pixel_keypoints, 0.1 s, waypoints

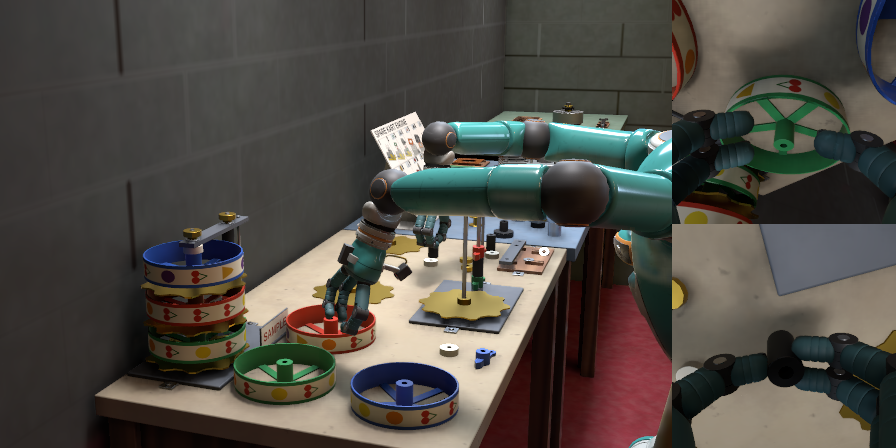R 210 49 1933, -3 98 19, -53 14 -83, 13, tips 0 -17 129, 12 13 131, -12 13 131. L 4 165 1440, -36 92 17, 27 28 -92, 38, tips 0 28 129, 12 -27 130, -12 -27 131. Base. Camera 597, -1 -97 -24

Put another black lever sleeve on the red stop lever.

R600414492599496489594498495t500505497i500495498m500496497 L500565493477675497467654493t500500501i500500501m500500500 B500500500
